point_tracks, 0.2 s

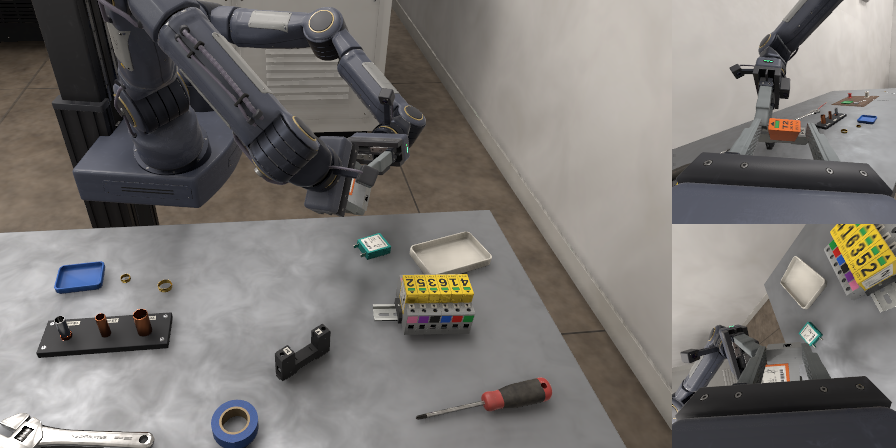R 40 -51 871, 48 21 85, -21 97 -12, 49. L 28 -96 912, -50 46 -73, -85 -12 51, 64. Camera 1525, 4 -77 -63
0: (322.7, 170.7, 0.768)
1: (363.1, 172.0, 0.875)
2: (354.6, 212.1, 0.867)
10: (381.6, 143.7, 1.000)
11: (330.9, 166.3, 0.933)
12: (372.8, 169.4, 0.890)

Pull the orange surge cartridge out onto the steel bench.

0: (322.7, 170.6, 0.768)
1: (362.5, 174.5, 0.874)
2: (355.1, 209.2, 0.867)
10: (381.6, 143.6, 0.999)
11: (340.5, 167.0, 0.923)
12: (362.4, 168.6, 0.900)
